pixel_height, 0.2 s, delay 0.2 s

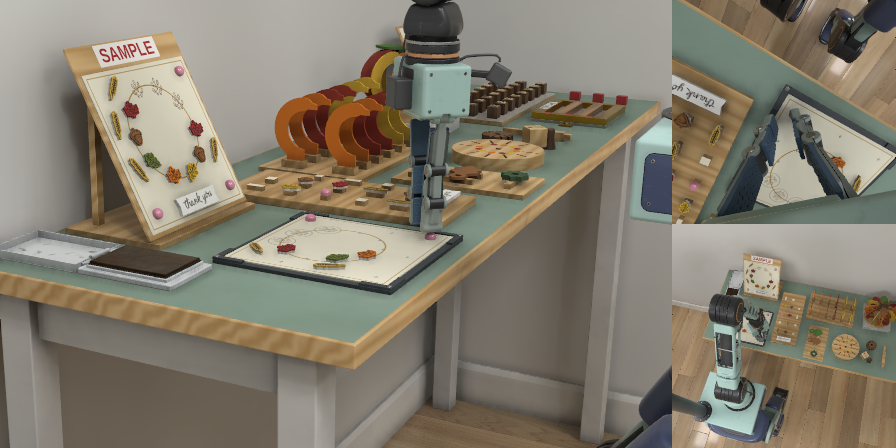R 115 364 1296, 0 100 0, 32 0 -95, 21. Base. Camera 401, 0 28 96, 100 -2 0

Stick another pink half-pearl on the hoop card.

R425208039 B500500500
